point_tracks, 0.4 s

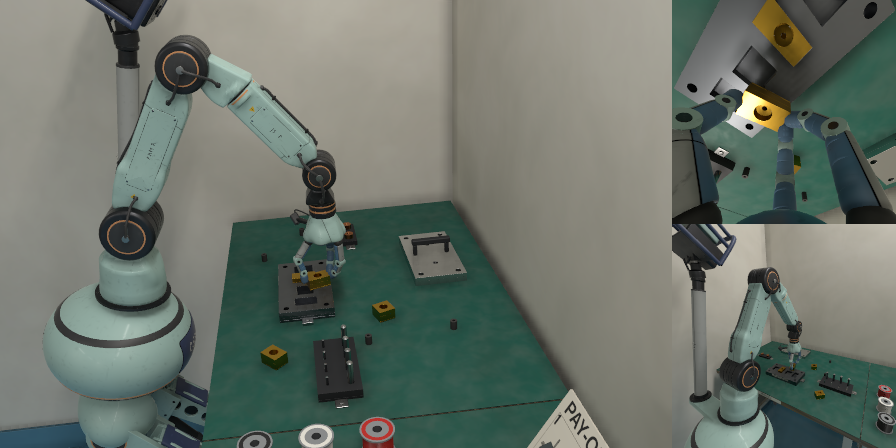R -18 111 1531, 7 90 43, 94 -20 27, 31, tips 0 -55 146, 6 5 144, -5 5 146. Base. Camera 817, -7 -90 -42
0: (322.9, 224.5, 1.479)
1: (316.4, 273.9, 1.524)
2: (337.5, 269.0, 1.538)
3: (0.000, -0.055, 0.146)
4: (0.006, 0.005, 0.144)
5: (-0.005, 0.005, 0.146)
base: (0.000, 0.000, 0.000)

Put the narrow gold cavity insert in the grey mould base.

0: (311.2, 235.7, 1.446)
1: (307.5, 284.4, 1.496)
2: (323.7, 282.7, 1.498)
3: (0.000, -0.036, 0.144)
4: (-0.006, -0.004, 0.135)
5: (0.007, -0.010, 0.136)
